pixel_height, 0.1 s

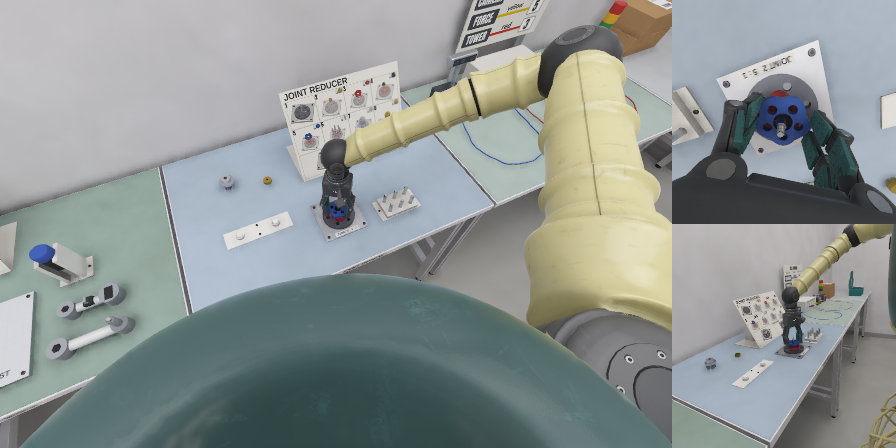R 5 794 531, 1 100 0, -98 1 19, 62. Base. Head -12 60. Camera 852, 0 86 51, 100 0 0

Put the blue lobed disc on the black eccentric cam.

R337206057500500500491 B500500500
